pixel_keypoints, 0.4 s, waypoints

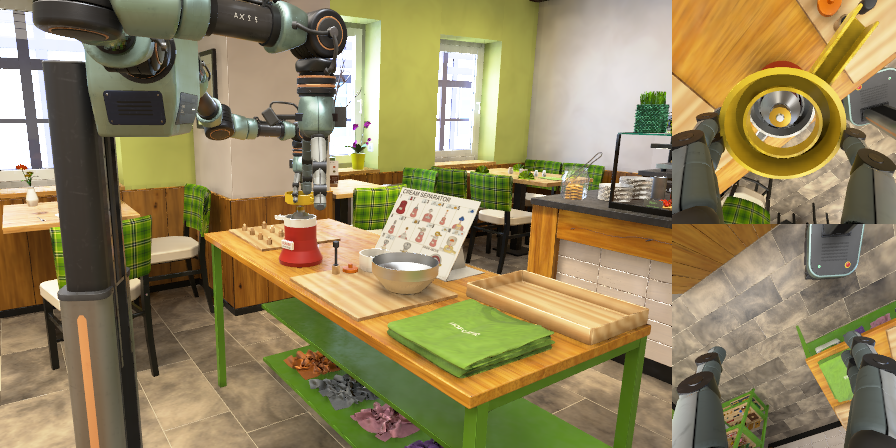R -31 -50 813, -1 98 21, -10 -21 97, 126, tips 0 -75 146, 12 74 147, -12 74 147. L -131 -107 1922, 0 98 21, -25 20 -95, 115, tips 0 65 147, 12 -67 148, -12 -66 148. Base. Camera 562, 0 -98 -21

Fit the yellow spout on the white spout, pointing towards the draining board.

R480336500 L463426509459477513469469505t500479503i500518503m500516503 B500500500
